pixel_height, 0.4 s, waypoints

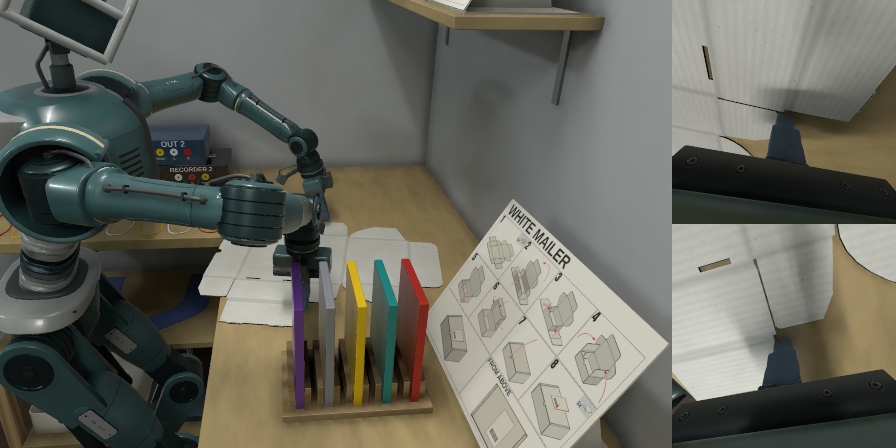R -55 647 954, 1 100 0, 100 -1 -10, 0. L -17 644 1368, 28 96 -4, 9 1 100, 0. Base. Camera 664, 1 44 90, 100 -2 0

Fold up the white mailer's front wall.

R282285033499500493552 L315219036502501519551 B500500500
